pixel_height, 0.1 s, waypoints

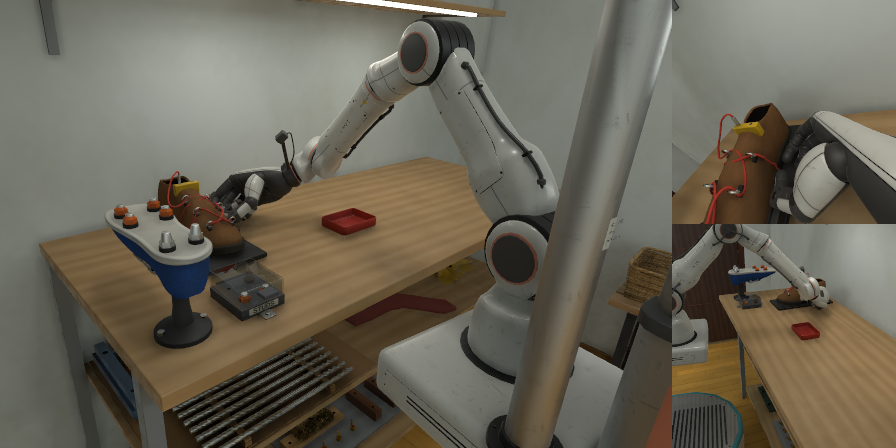R -265 405 1008, -55 58 -60, -70 7 71, 6, tips 24 47 154, 25 87 156, 9 62 105, -14 57 93, -30 56 84. Base. Camera 445, 2 37 93, 100 -4 0

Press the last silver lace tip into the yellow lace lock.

R214221033501501499500t500501500i500499500m500500499r500500499l500500499 B500500500
